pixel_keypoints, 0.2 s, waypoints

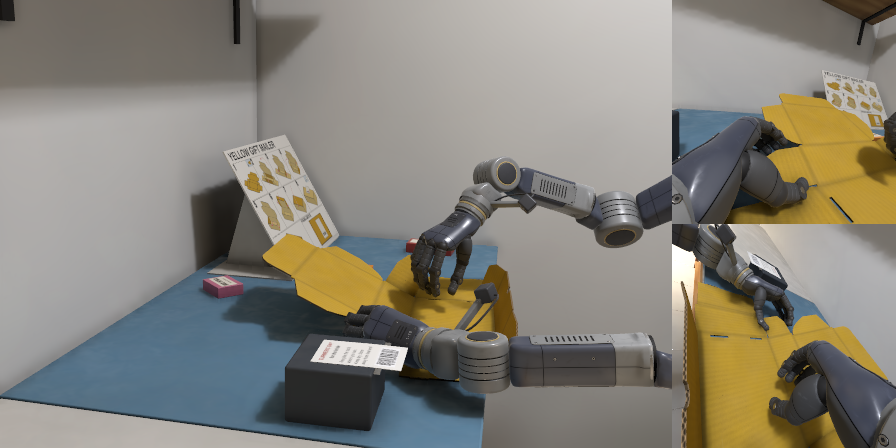R 191 114 1273, -13 98 12, -79 -3 -61, 30, tips 15 24 125, 21 69 126, 4 70 125, -13 70 122, -27 72 109. L 72 177 1137, -14 32 94, 87 50 -4, 57, tips 26 -13 123, 21 -85 125, 4 -85 125, -12 -85 122, -28 -87 109. Base. Camera 1253, 1 -98 -21

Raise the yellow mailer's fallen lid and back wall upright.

R613518505614615506593617504t500500500i500500500m500500500r500500500l500500500 L561656504565699502520658503t468507497i500500500m500500500r500500500l500499500 B500500500
